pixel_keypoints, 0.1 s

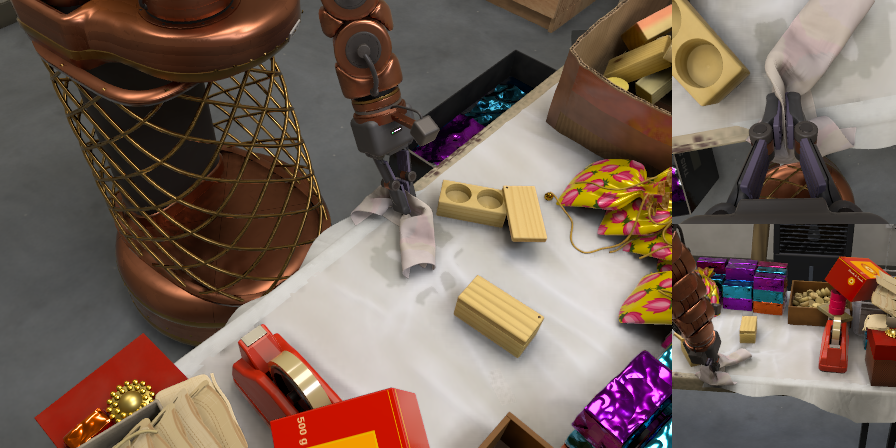R 95 -32 859, 29 85 43, -81 46 -37, 2. Camera 1413, 0 -64 -77

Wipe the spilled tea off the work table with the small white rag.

R558366480585482479575491481
